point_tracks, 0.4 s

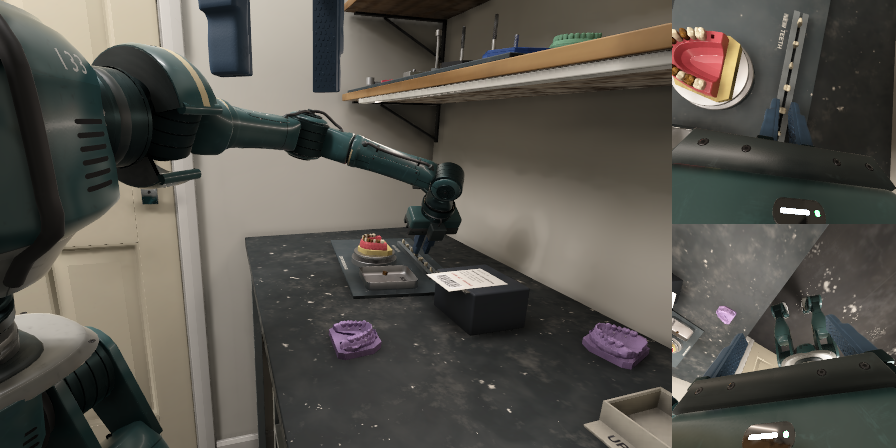R -30 -102 253, -1 97 25, -38 23 -89, 110. L 204 57 935, -9 68 73, 99 -2 13, 14. Base. Camera 340, 1 -97 -25
0: (283.6, -160.5, 0.223)
1: (328.0, 76.2, 0.311)
2: (223.5, 48.3, 0.195)
10: (434.3, 211.8, 0.847)
11: (427.3, 246.7, 0.937)
12: (413.7, 247.1, 0.932)
base: (0.000, 0.000, 0.000)

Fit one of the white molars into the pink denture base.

0: (283.8, -160.0, 0.223)
1: (328.1, 76.5, 0.311)
2: (223.7, 48.8, 0.195)
10: (434.1, 213.1, 0.850)
11: (427.2, 247.9, 0.940)
12: (413.6, 248.2, 0.935)
